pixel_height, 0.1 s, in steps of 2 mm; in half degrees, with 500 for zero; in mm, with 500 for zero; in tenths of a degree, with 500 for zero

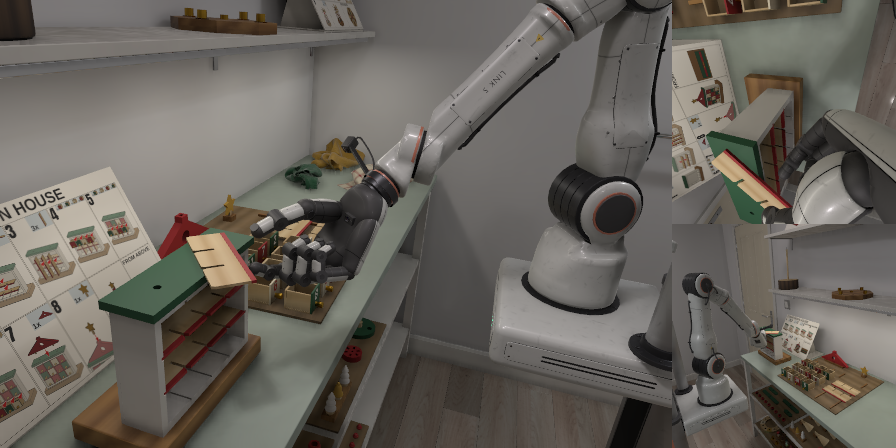R -85 327 681, -83 -2 -56, -6 100 4, 23, tips 21 35 177, 22 97 178, 9 62 105, -14 57 94, -30 55 85. Base. Camera 1427, 3 38 92, 100 -7 0

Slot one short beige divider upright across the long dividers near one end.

R257256545496514495500i500499500m500500499r500500499l500500500 B500500500
